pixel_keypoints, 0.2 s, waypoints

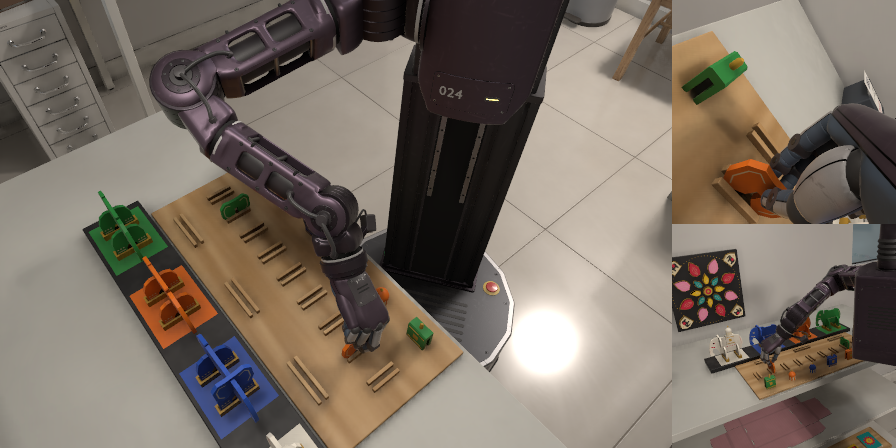R 34 168 762, -17 75 64, 64 58 -51, 2, tips 12 31 104, 20 45 106, 5 46 105, -8 34 52, -17 33 47. Base. Camera 1536, -1 -62 -79

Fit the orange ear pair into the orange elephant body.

R529567470508646472516659475t501511496i499494498m500495497r500500498l500500498 B500500500
